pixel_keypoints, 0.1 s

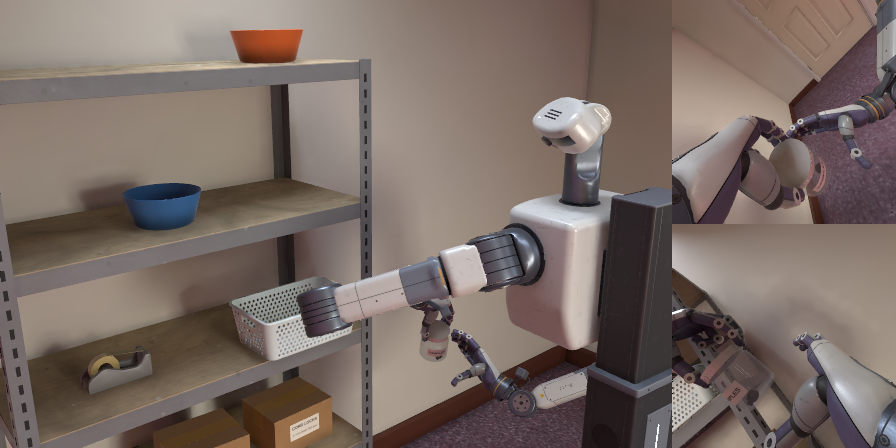R 307 358 1811, -99 -13 7, 14 -66 74, 96, tips 15 -36 106, 21 130 107, 4 131 108, -12 131 105, -31 125 84. L 261 274 1757, 3 83 56, -72 41 -56, 66, tips 15 -6 124, 23 -87 126, 7 -87 125, -10 -43 56, -22 -42 51. Base. Camera 1562, -2 -96 -27

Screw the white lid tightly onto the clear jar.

R656706500t500500501i500500500m500499500r499500500l500500500 L601602500593667499602641501t501476498i499512499m500511498r500501499l500500500
